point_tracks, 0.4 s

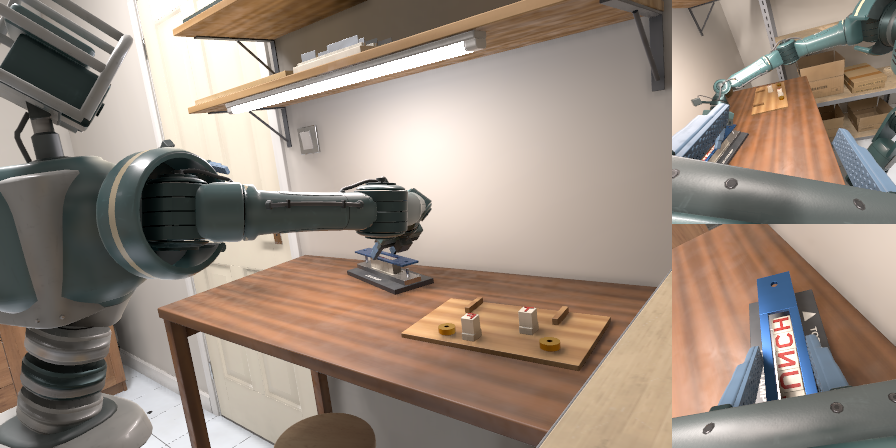R 123 72 1227, -24 54 81, 89 -21 40, 46. L -311 -96 1158, 74 20 -64, -60 62 -50, 110. Base. Camera 1266, -15 -97 -17
0: (399.5, 226.0, 1.130)
1: (372.1, 254.1, 1.214)
2: (394.3, 248.2, 1.240)
10: (179.0, 176.1, 1.235)
11: (185.1, 199.1, 1.126)
12: (224.9, 167.8, 1.191)
base: (0.000, 0.000, 0.000)

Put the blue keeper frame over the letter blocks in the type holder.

0: (400.0, 229.8, 1.131)
1: (374.4, 257.3, 1.216)
2: (393.0, 252.1, 1.239)
10: (179.0, 176.2, 1.235)
11: (185.0, 199.1, 1.126)
12: (224.9, 167.8, 1.191)
